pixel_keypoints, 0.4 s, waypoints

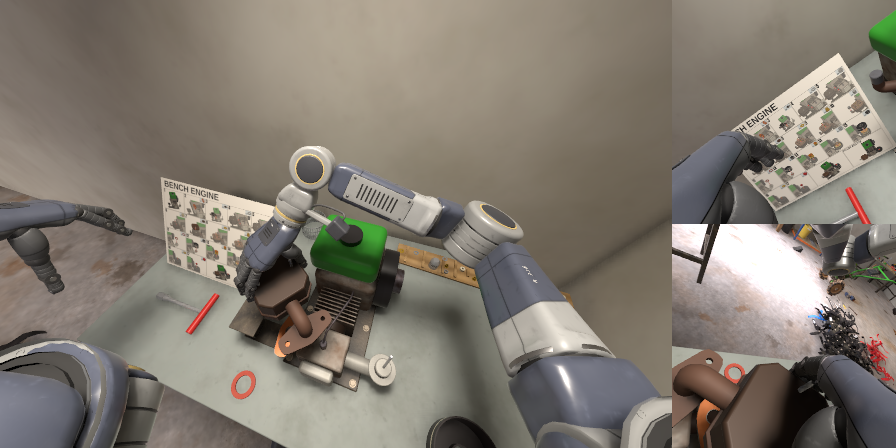R -115 109 455, 1 68 73, -80 44 -40, 96, tips 15 -9 123, 21 110 121, 4 109 124, -12 109 121, -28 103 103. L -411 52 378, 0 68 73, -25 71 -66, 96, tips 15 12 123, 21 -106 124, 4 -106 125, -13 -107 122, -28 -104 102. Base. Head 5 47. Camera 675, 0 -68 -73

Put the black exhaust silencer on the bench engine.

R408534538444559542404616520t498547498i500466505m501482501r501482504l501501500 L185465500 B499500500
